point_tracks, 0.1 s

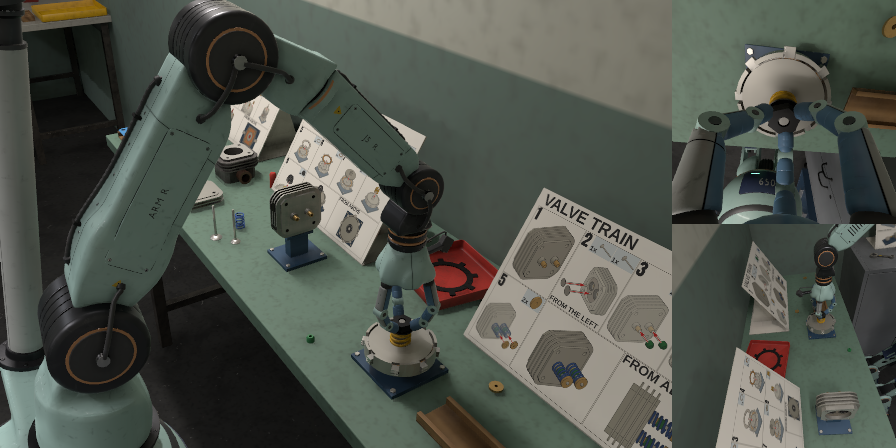R 109 158 1064, 0 87 50, 14 50 -86, 25, tips 0 -21 146, 19 9 146, -16 11 145. Base. Camera 769, 1 -87 -50
0: (404.8, 257.9, 1.004)
1: (397.7, 310.6, 1.083)
2: (404.0, 327.5, 1.045)
3: (0.000, -0.021, 0.146)
4: (0.019, 0.009, 0.146)
5: (-0.016, 0.011, 0.145)
base: (0.000, 0.000, 0.000)

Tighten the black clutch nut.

0: (404.7, 257.3, 1.004)
1: (397.8, 309.4, 1.085)
2: (404.1, 327.8, 1.043)
3: (0.000, -0.024, 0.146)
4: (0.021, 0.011, 0.146)
5: (-0.019, 0.012, 0.145)
